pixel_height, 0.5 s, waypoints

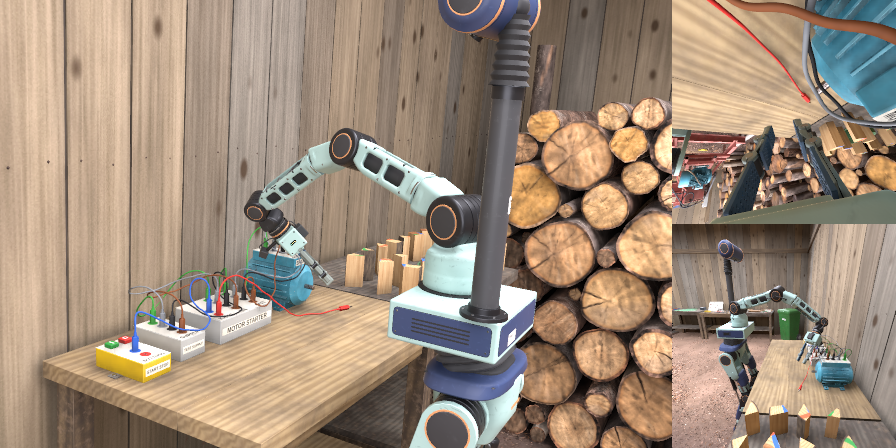R -2 518 1891, 67 71 21, -30 0 95, 35. Base. Camera 646, 1 19 98, 100 -6 0

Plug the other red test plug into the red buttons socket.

R338275113503457496500 B500500500
